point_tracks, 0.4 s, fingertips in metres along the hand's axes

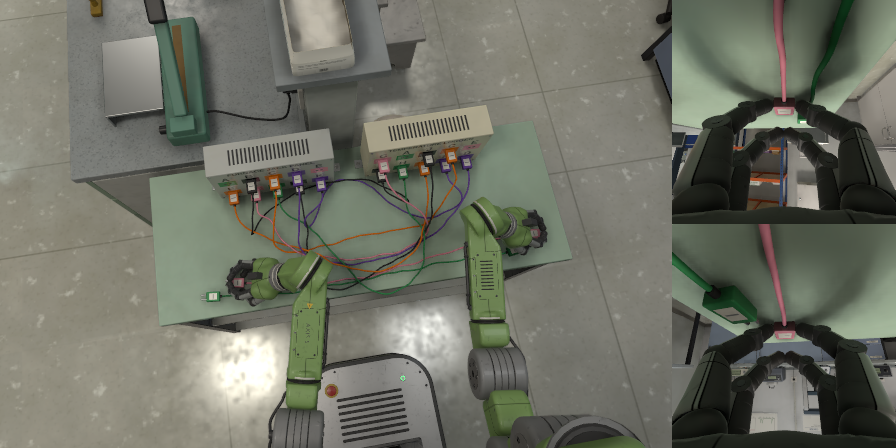R 486 21 1170, 73 12 68, -7 -97 25, 22, tips 18 -18 147, 18 20 147, -18 8 147, -18 -6 148. L -233 138 1139, -73 15 67, -4 97 -25, 23, tips 18 19 146, 18 -20 147, -18 -7 147, -18 7 147. Base. Camera 2014, 0 -25 -97
0: (510.5, 226.0, 1.089)
1: (535.5, 240.2, 1.165)
2: (532.5, 223.4, 1.176)
3 thumb: (0.018, -0.018, 0.147)
4 index: (0.018, 0.020, 0.147)
5 middle: (-0.018, 0.008, 0.147)
6 ring: (-0.018, -0.006, 0.148)
10: (269.0, 277.4, 1.058)
11: (236.1, 290.0, 1.133)
12: (237.7, 272.0, 1.144)
13 thumb: (0.018, 0.019, 0.146)
14 index: (0.018, -0.020, 0.147)
15 middle: (-0.018, -0.007, 0.147)
16 ring: (-0.018, 0.007, 0.147)
base: (0.000, 0.000, 0.000)

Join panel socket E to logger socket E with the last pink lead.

0: (511.2, 225.3, 1.085)
1: (535.6, 235.7, 1.163)
2: (534.0, 226.8, 1.169)
3 thumb: (0.018, -0.001, 0.140)
4 index: (0.018, -0.003, 0.137)
5 middle: (-0.018, -0.013, 0.135)
6 ring: (-0.018, 0.016, 0.134)
10: (268.7, 276.9, 1.054)
11: (236.1, 285.4, 1.131)
12: (236.9, 275.9, 1.137)
13 thumb: (0.018, 0.002, 0.140)
14 index: (0.018, 0.005, 0.137)
15 middle: (-0.018, 0.015, 0.135)
16 ring: (-0.018, -0.015, 0.135)
